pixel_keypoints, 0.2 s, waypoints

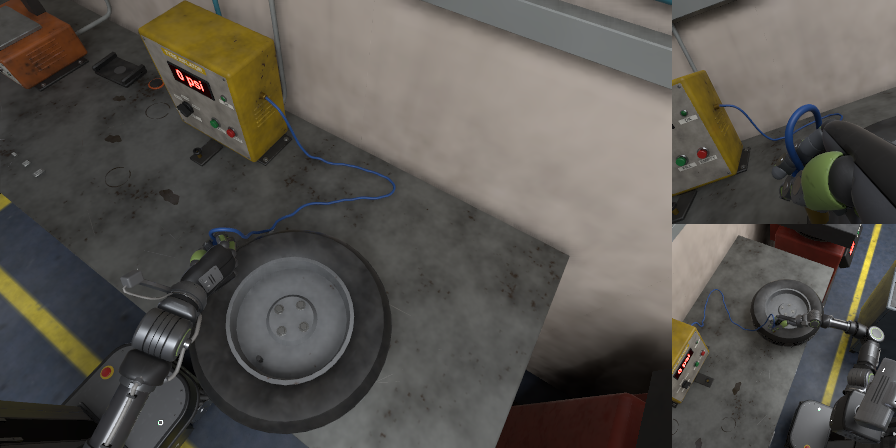R -254 31 712, -42 -44 79, 88 -43 22, 0, tips 9 53 109, 24 64 112, 3 68 114, -12 46 56, -25 45 51. Camera 817, 0 -50 -87

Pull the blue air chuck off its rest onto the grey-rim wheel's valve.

R389618454378559463387553462t515535475i500492499m503477491r500500500l500500500
